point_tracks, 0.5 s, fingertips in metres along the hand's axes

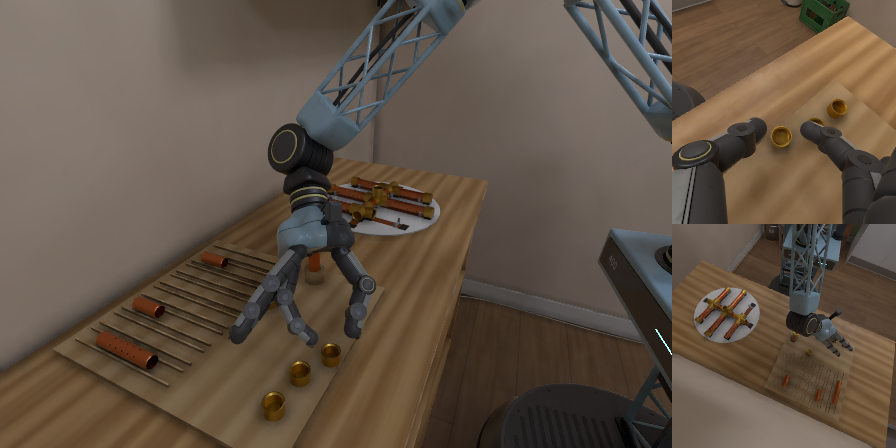R -8 143 521, 18 93 -33, -94 6 -33, 38, tips 0 -32 176, 30 124 157, 0 29 178, -30 123 158. Base. Camera 437, 1 -88 -47
0: (315.3, 244.1, 0.560)
1: (348.3, 322.1, 0.530)
2: (309.0, 328.5, 0.511)
3 thumb: (0.000, -0.032, 0.176)
4 index: (0.030, 0.124, 0.157)
5 middle: (0.000, 0.029, 0.178)
6 ring: (-0.030, 0.123, 0.158)
base: (0.000, 0.000, 0.000)

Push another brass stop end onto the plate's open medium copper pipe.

0: (314.7, 260.6, 0.577)
1: (346.4, 337.0, 0.547)
2: (308.9, 343.7, 0.529)
4 index: (0.030, 0.125, 0.157)
6 ring: (-0.030, 0.125, 0.157)
